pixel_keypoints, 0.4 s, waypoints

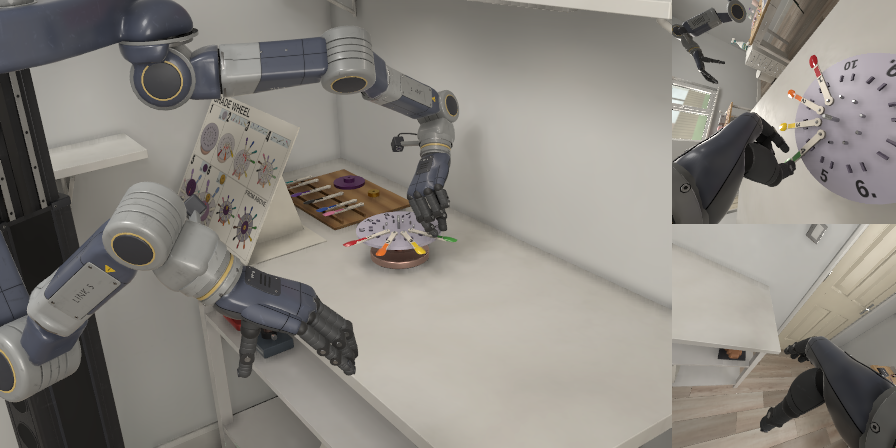R -46 154 862, 15 86 49, 99 -16 -2, 96, tips 15 -12 123, 21 106 124, 4 106 125, -13 107 122, -28 104 102. L 195 7 1456, 36 92 14, 61 -35 71, 5, tips 15 -32 124, 15 -61 126, 7 -43 69, -10 -40 61, -21 -39 56. Base. Camera 1496, -7 -91 -41

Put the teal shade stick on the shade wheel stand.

R439571499409714499508689499 L532374455554460471542470472t500499500i500499500m500500505r500501504l500500503 B500500500
